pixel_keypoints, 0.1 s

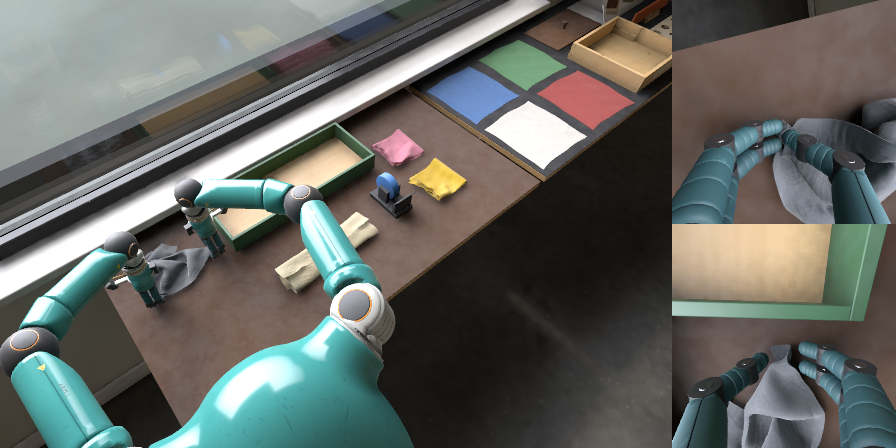R -361 65 1329, 1 60 80, 68 58 -45, 33, tips 0 -26 146, 12 24 147, -12 24 147. L -489 195 1249, 3 61 79, -41 -72 57, 0, tips 0 7 141, 12 -10 144, -12 -10 144. Base. Camera 1119, -2 -60 -80

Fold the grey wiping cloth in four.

R365494500369523502381541499t500500500i500500500m500500500 L304572503320602502321611502t500501502i500501501m500501501 B500500500
